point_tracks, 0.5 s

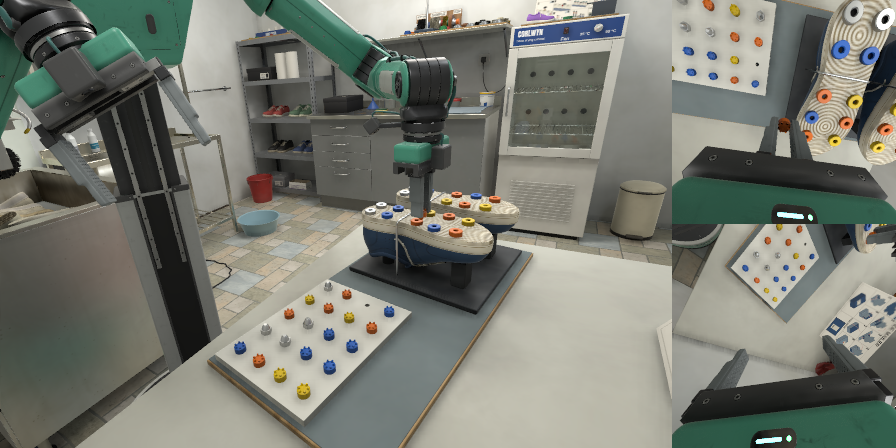R -198 -65 389, 52 82 23, 83 -56 10, 110. L 152 -29 643, 7 92 38, 64 -33 69, 17. Base. Camera 439, -7 -92 -38
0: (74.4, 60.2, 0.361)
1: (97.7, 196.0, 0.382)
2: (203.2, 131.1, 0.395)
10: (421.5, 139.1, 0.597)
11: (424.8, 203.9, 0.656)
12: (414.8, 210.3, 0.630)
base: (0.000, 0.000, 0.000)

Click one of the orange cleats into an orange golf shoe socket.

0: (74.6, 60.3, 0.361)
1: (97.9, 196.0, 0.382)
2: (203.4, 131.1, 0.395)
10: (460.4, 131.3, 0.604)
11: (458.5, 197.6, 0.656)
12: (453.8, 200.8, 0.642)
